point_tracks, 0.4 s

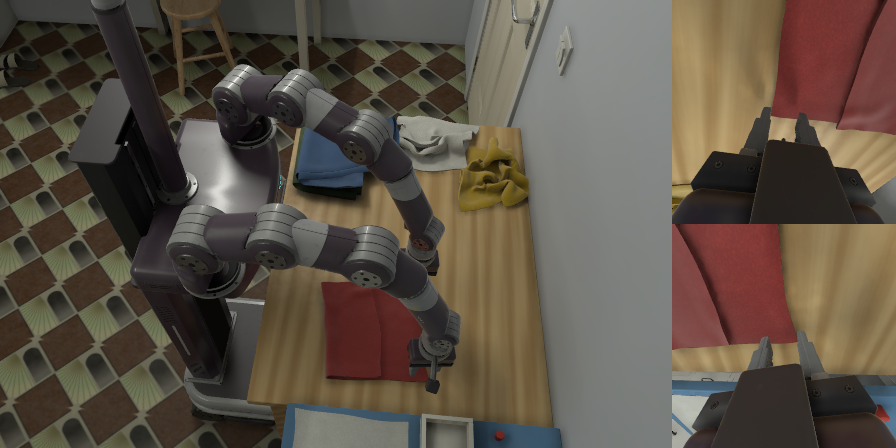R 200 334 1342, -6 57 82, 100 0 8, 37. L 189 145 1472, -5 56 83, -100 -3 -5, 37. Base. Camera 2140, -1 -57 -83
0: (432.2, 347.4, 1.244)
1: (409.5, 368.0, 1.340)
2: (434.0, 367.4, 1.344)
10: (418.0, 256.1, 1.373)
11: (398.6, 280.2, 1.471)
12: (421.0, 280.7, 1.473)
base: (0.000, 0.000, 0.000)

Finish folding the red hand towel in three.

0: (431.9, 350.9, 1.259)
1: (409.4, 370.7, 1.356)
2: (433.6, 370.4, 1.360)
10: (417.1, 259.8, 1.389)
11: (398.0, 283.8, 1.486)
12: (420.1, 284.2, 1.489)
